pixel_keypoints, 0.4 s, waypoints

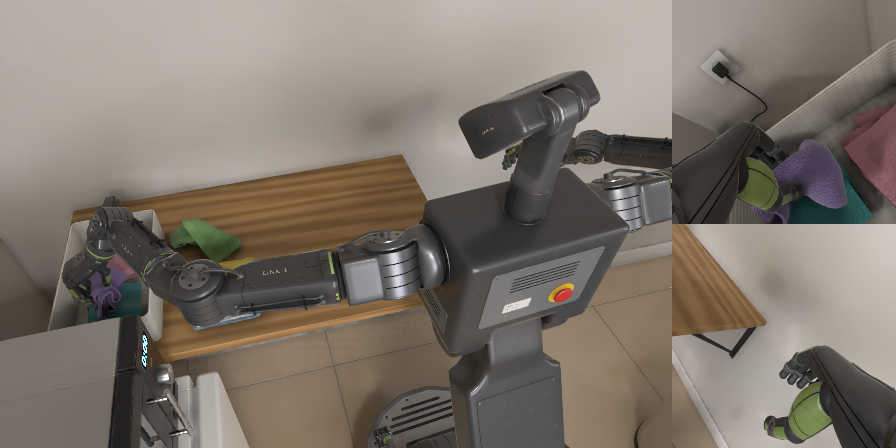R 496 -140 1338, -13 54 83, -62 -70 36, 53, tips 15 13 125, 21 80 125, 4 80 125, -12 81 121, -27 83 110. L -545 148 1106, 3 71 70, 97 -20 16, 15, tips 14 -22 126, 21 -52 126, 4 -52 127, -13 -49 122, -28 -49 109. Base. Camera 1863, -3 -71 -71

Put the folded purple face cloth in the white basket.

R699379500687434501670411499t500500500i500500500m500500500l500500500 L242549510268599508258602510t504468491i499513495m501509495r501505498l500500500 B500500500
